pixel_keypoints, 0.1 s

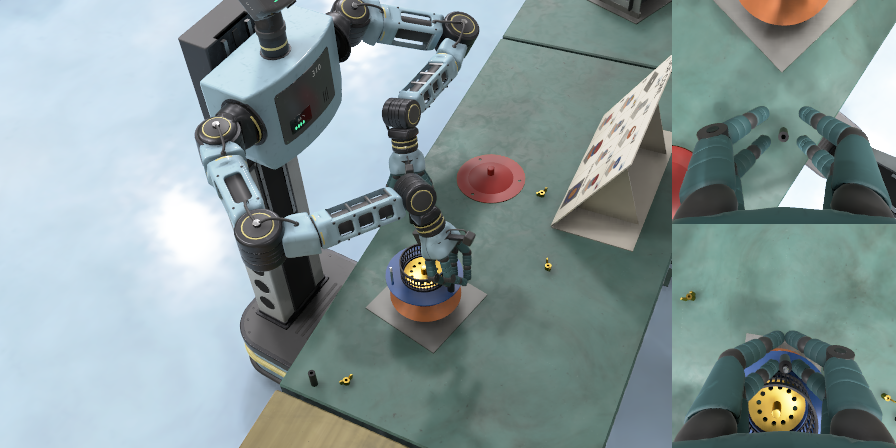R 249 108 1660, 44 74 50, -54 67 -51, 0, tips 18 -7 131, 19 9 130, -19 16 131, -19 -13 131. L 177 -50 1908, 14 90 41, -99 13 6, 30, tips 19 23 131, 19 -23 131, -19 -23 131, -19 23 131. Base. Camera 2292, -13 -66 -74

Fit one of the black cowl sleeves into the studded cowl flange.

R597511498625565502614588494t500486501i500513501m500505500r500493500 L568405509562478509585473509t500501500i500500500m500500500r500500500
